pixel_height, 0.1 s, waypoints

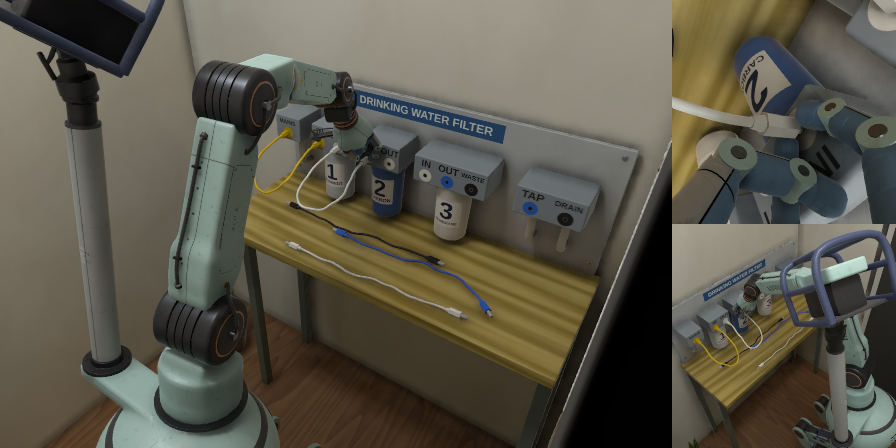R 64 623 1155, 31 87 39, 51 -50 70, 25, tips 0 28 103, 17 8 147, -12 9 147. Base. Camera 821, -1 58 81, 100 1 0

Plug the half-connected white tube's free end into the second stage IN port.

R361160196502500500509t500500499i501506498m488500499 B500501500
